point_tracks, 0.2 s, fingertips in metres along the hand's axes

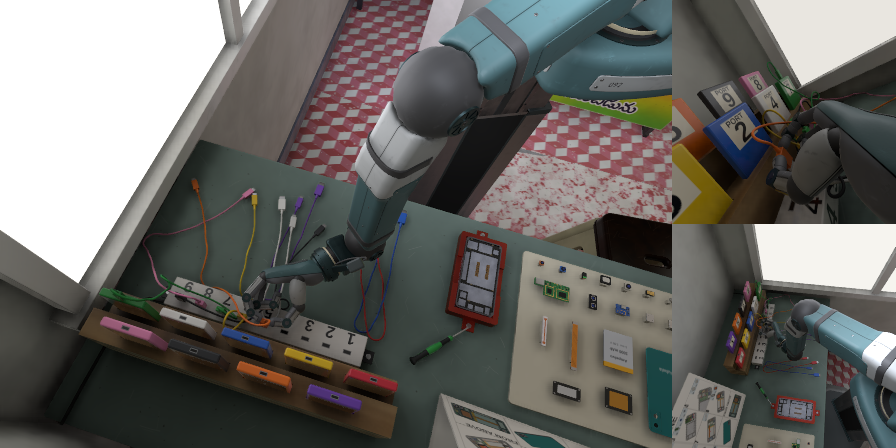R -124 172 718, -36 91 -22, -93 -37 -2, 4, tips 19 33 106, 22 58 108, 6 45 63. Base. Camera 1599, 7 -45 -89
0: (288.9, 259.1, 0.745)
1: (268.4, 327.4, 0.719)
2: (255.4, 322.3, 0.718)
3 thumb: (0.019, 0.033, 0.106)
4 index: (0.022, 0.058, 0.108)
5 middle: (0.006, 0.045, 0.063)
base: (0.000, 0.000, 0.000)

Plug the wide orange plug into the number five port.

0: (287.9, 258.8, 0.755)
1: (266.4, 325.7, 0.728)
2: (255.4, 321.4, 0.728)
3 thumb: (0.020, 0.050, 0.098)
4 index: (0.022, 0.043, 0.098)
